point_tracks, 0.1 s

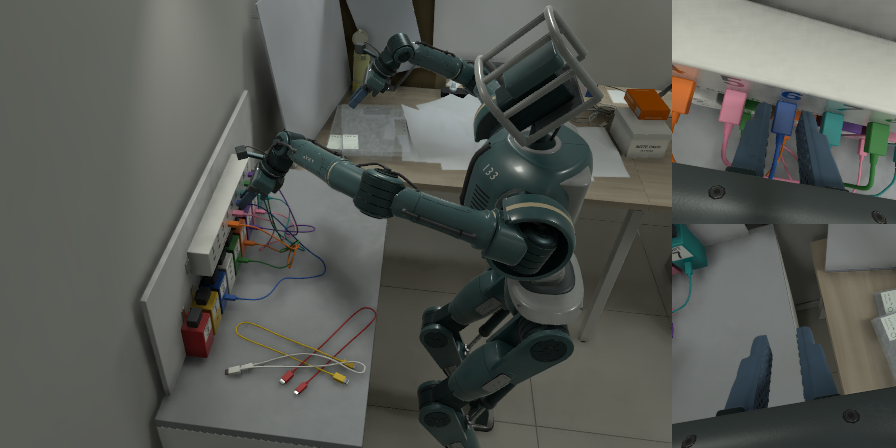R 52 -352 1812, -58 56 59, 13 -65 75, 22. L -225 -59 1556, -58 57 58, 11 -65 75, 22. Base. Camera 1175, 2 -76 -65
0: (379.2, 70.5, 1.741)
1: (352.3, 103.7, 1.797)
2: (353.9, 96.3, 1.828)
10: (269.0, 168.9, 1.486)
11: (245.3, 193.8, 1.572)
12: (241.4, 204.4, 1.540)
base: (0.000, 0.000, 0.000)

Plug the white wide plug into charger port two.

0: (379.1, 70.6, 1.742)
1: (352.3, 103.8, 1.797)
2: (353.9, 96.4, 1.828)
10: (270.9, 167.0, 1.482)
11: (247.1, 192.1, 1.567)
12: (243.3, 202.6, 1.536)
